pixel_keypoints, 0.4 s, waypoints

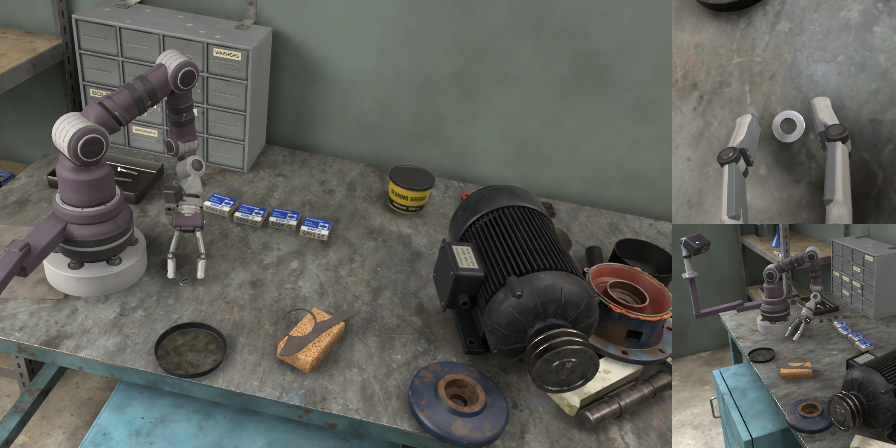R -265 82 1053, 1 98 -21, -98 -3 -17, 37. Camera 711, 12 -82 -56

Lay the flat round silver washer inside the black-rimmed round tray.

R354476505367574505334573505
